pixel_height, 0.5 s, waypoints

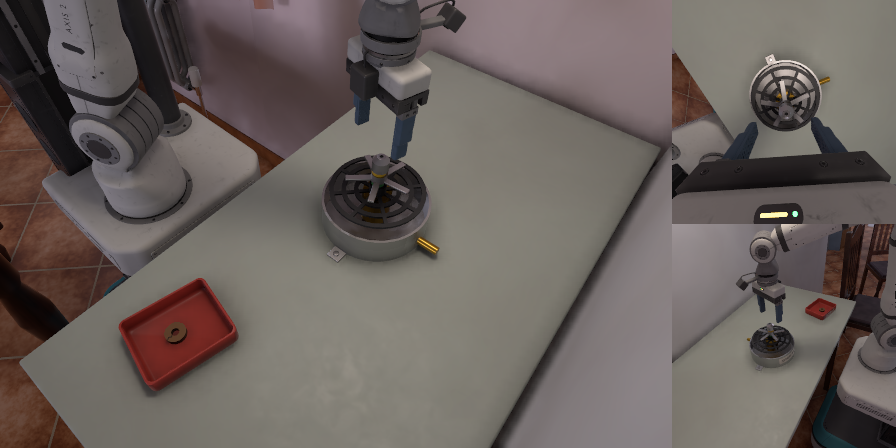R 66 414 490, 0 100 0, 54 0 -84, 77. Camera 604, 1 79 62, 100 -1 0

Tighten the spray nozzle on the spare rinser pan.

R357107225500385500503
